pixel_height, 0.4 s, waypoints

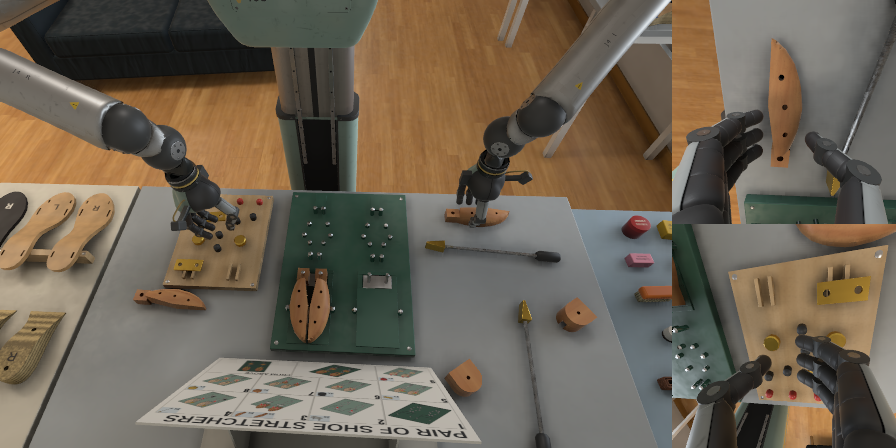R -274 700 483, 16 99 -2, -98 16 8, 28, tips 0 -24 145, 23 22 146, 0 22 146, -23 22 146. L 307 751 552, 0 100 0, -7 0 -100, 48, tips 0 34 144, 23 -32 147, 0 -32 146, -23 -32 147. Base. Camera 775, -2 82 57, 100 2 0

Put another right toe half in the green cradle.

R218224075500500500500t500500500i500500500m500500500r500500500 L468214003500500499500t500500500i500500500m500500500r500500500 B500500500
